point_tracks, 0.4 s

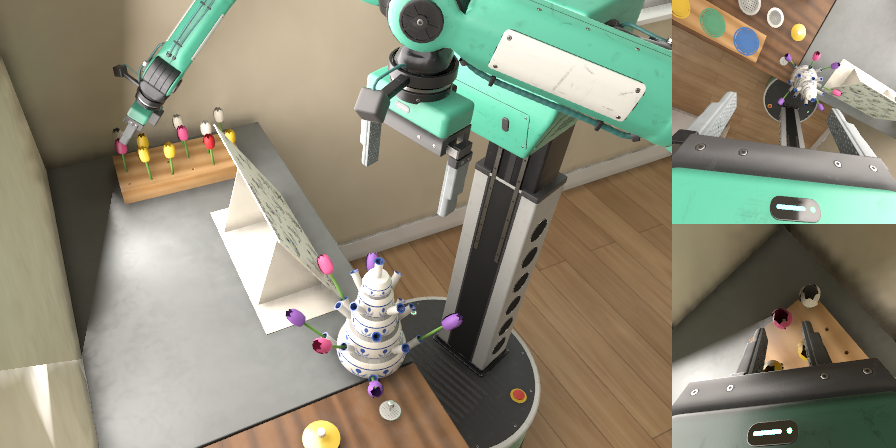R -527 -229 1535, -58 57 58, 12 -65 75, 42. L 83 -53 702, -3 73 69, -68 -52 52, 110. Base. Camera 1862, 2 -73 -69
0: (146.6, 100.5, 1.465)
1: (123.0, 139.5, 1.512)
2: (132.1, 126.4, 1.558)
10: (419.1, 86.4, 0.620)
11: (366.9, 151.7, 0.736)
12: (449.7, 205.4, 0.669)
base: (0.000, 0.000, 0.000)

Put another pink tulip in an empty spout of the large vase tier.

0: (141.0, 107.3, 1.479)
1: (118.5, 145.8, 1.527)
2: (127.4, 133.6, 1.571)
10: (419.1, 86.3, 0.620)
11: (366.8, 151.6, 0.736)
12: (449.6, 205.4, 0.669)
